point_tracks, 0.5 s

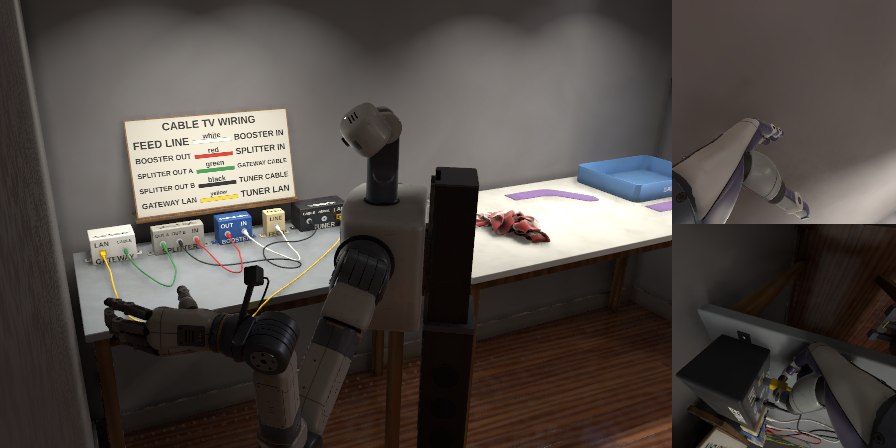R 33 -19 2313, -100 -5 8, -1 93 37, 0, tips 16 37 124, 16 60 126, 7 45 63, -10 43 56, -22 41 51. L -296 118 991, -63 -29 72, 77 -14 62, 96, tips 15 12 123, 21 -106 124, 4 -106 125, -13 -107 122, -28 -104 102. Base. Camera 849, 0 -93 -36
0: (376.7, 219.3, 2.304)
1: (344.1, 215.2, 2.309)
2: (344.0, 220.4, 2.317)
3: (0.016, 0.037, 0.124)
4: (0.016, 0.060, 0.126)
5: (0.007, 0.045, 0.063)
6: (-0.010, 0.043, 0.056)
7: (-0.022, 0.041, 0.051)
10: (181.8, 329.0, 0.905)
11: (181.1, 290.4, 1.027)
12: (110.6, 305.9, 0.955)
13: (0.015, 0.012, 0.123)
14: (0.021, -0.106, 0.124)
15: (0.004, -0.106, 0.125)
16: (-0.013, -0.107, 0.122)
17: (-0.028, -0.104, 0.102)
base: (0.000, 0.000, 0.000)

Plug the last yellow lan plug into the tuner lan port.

0: (376.7, 219.6, 2.305)
1: (344.1, 215.4, 2.310)
2: (344.0, 220.5, 2.317)
3: (0.017, 0.051, 0.120)
4: (0.019, 0.045, 0.120)
6: (-0.011, 0.043, 0.057)
10: (181.9, 328.6, 0.905)
11: (181.2, 290.1, 1.028)
12: (110.7, 305.5, 0.956)
